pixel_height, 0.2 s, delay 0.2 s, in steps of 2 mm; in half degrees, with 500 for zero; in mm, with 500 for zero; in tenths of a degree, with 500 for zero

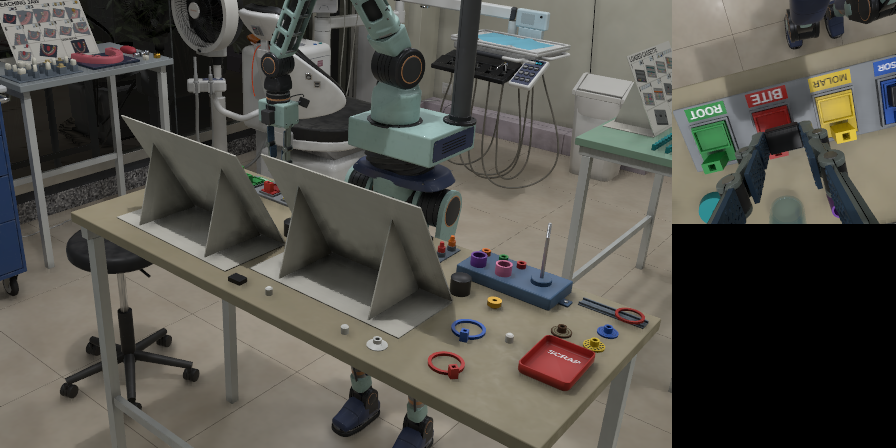R -136 728 1978, 1 100 0, 77 -1 -64, 35. Base. Camera 1676, 1 41 91, 100 -3 0

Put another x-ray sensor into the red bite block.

R279173460500502500490 B500500500
